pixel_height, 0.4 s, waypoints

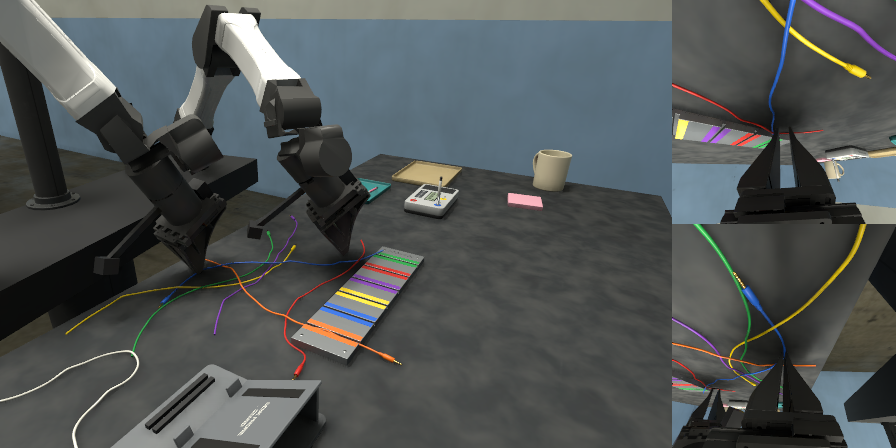R -219 347 607, 30 87 40, -80 0 60, 2. L 16 334 665, 59 79 18, -30 0 95, 13. Camera 361, 1 40 92, 100 -2 0

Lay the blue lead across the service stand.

R195266014500500500499 L332241043490481520508
